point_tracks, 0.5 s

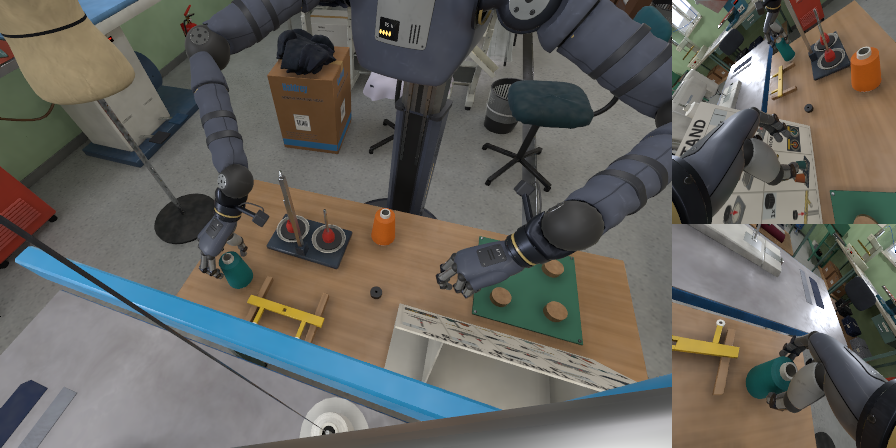R -263 95 777, 6 59 80, -69 61 -39, 60, tips 15 9 124, 24 85 126, 6 84 125, -10 40 66, -21 39 60. L 254 113 627, 7 59 80, 100 -7 -3, 41, tips 15 -19 125, 24 -75 126, 6 -75 125, -10 -40 66, -21 -39 60. Base. Camera 758, -6 -59 -80
0: (210.9, 234.1, 0.680)
1: (242.4, 250.9, 0.792)
2: (215.9, 272.0, 0.761)
3: (0.015, 0.009, 0.124)
4: (0.024, 0.085, 0.126)
5: (0.006, 0.084, 0.125)
6: (-0.010, 0.040, 0.066)
7: (-0.021, 0.039, 0.060)
10: (479.6, 247.6, 0.531)
11: (476.9, 278.5, 0.626)
12: (446.0, 280.3, 0.628)
13: (0.015, -0.019, 0.125)
14: (0.024, -0.075, 0.126)
15: (0.006, -0.075, 0.125)
16: (-0.010, -0.040, 0.066)
17: (-0.021, -0.039, 0.060)
base: (0.000, 0.000, 0.000)

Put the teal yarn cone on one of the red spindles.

0: (211.1, 234.5, 0.681)
1: (240.0, 253.3, 0.790)
2: (218.8, 270.1, 0.765)
3: (0.015, 0.016, 0.124)
4: (0.024, 0.075, 0.126)
5: (0.006, 0.074, 0.125)
6: (-0.010, 0.040, 0.065)
10: (479.6, 247.6, 0.531)
11: (476.8, 278.5, 0.626)
12: (446.0, 280.3, 0.628)
13: (0.015, -0.018, 0.125)
15: (0.006, -0.076, 0.126)
